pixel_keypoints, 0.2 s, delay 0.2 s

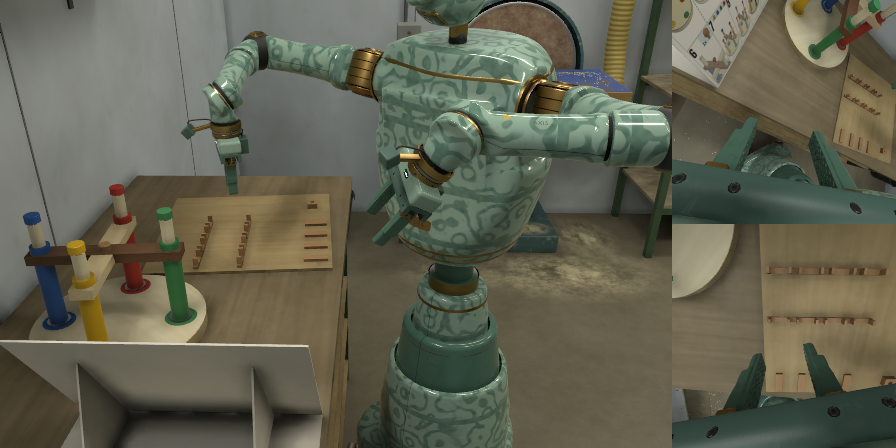R -242 -91 1439, 2 89 45, -27 -43 86, 44. L 68 -2 1012, -55 63 55, -13 -72 68, 60. Base. Camera 769, -2 -89 -45

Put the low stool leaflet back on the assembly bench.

R391366500397448500394433500 L564410530504463500532514523 B500500500
